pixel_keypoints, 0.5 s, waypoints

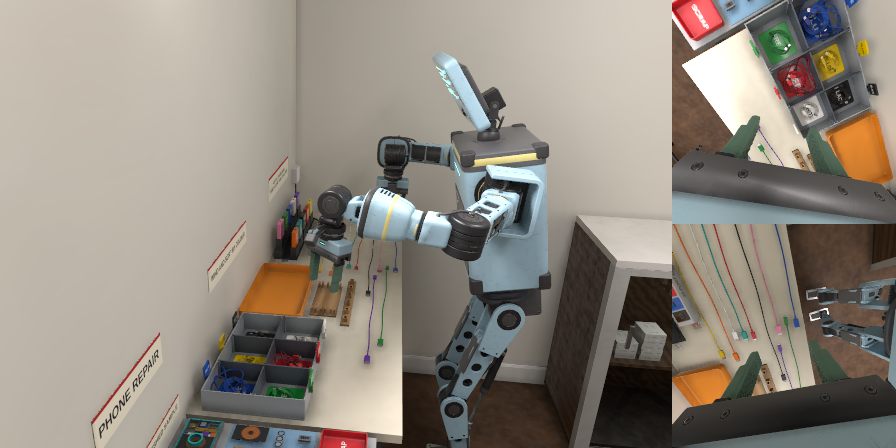R 195 -46 1968, -4 94 35, 99 8 -10, 66. L -29 141 1360, -13 93 34, -69 -33 64, 66. Base. Camera 872, 3 -93 -35

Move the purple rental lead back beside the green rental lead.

R555430500541477501565480500 L492516499475573499498593499 B500499500
